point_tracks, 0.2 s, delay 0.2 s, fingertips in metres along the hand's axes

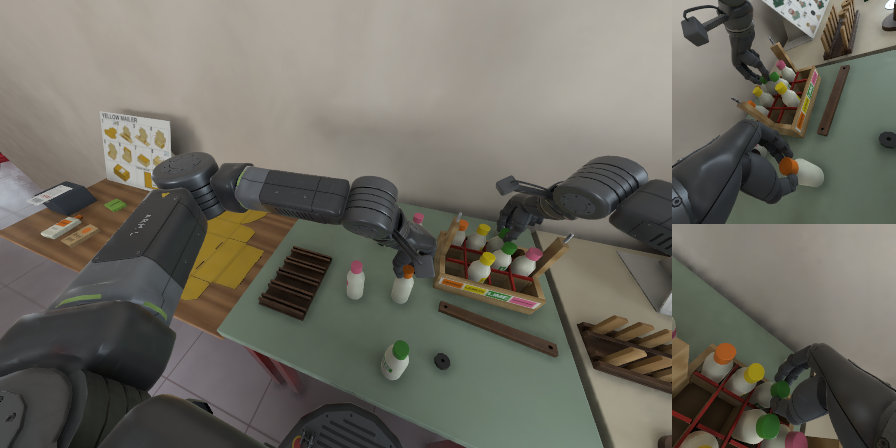R 407 20 534, 3 73 68, 34 -65 68, 19, tips 16 29 125, 24 63 125, 6 63 126, -10 43 56, -22 42 51. L 153 96 473, 2 72 69, -91 31 -30, 20, tips 15 -27 124, 24 -62 125, 6 -61 126, -10 -40 66, -21 -39 59. Base. Camera 515, -2 -72 -69
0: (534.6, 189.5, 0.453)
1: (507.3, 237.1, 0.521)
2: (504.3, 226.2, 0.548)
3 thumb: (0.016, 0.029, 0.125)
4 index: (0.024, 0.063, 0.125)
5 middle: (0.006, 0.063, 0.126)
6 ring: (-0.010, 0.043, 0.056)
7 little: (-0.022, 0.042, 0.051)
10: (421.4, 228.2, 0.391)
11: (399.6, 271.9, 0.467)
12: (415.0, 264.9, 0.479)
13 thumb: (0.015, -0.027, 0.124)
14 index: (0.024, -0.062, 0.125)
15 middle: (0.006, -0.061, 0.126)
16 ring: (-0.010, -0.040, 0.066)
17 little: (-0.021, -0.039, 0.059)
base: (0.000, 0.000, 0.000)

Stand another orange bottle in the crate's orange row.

0: (539.5, 182.2, 0.443)
1: (511.3, 232.7, 0.509)
2: (507.6, 220.2, 0.539)
3 thumb: (0.016, 0.026, 0.125)
4 index: (0.024, 0.065, 0.125)
5 middle: (0.006, 0.066, 0.125)
6 ring: (-0.010, 0.044, 0.056)
7 little: (-0.021, 0.041, 0.051)
10: (421.4, 227.8, 0.391)
11: (402.8, 270.1, 0.471)
12: (411.9, 266.0, 0.478)
13 thumb: (0.016, -0.036, 0.122)
14 index: (0.024, -0.060, 0.125)
15 middle: (0.006, -0.057, 0.124)
16 ring: (-0.010, -0.040, 0.063)
17 little: (-0.021, -0.039, 0.057)
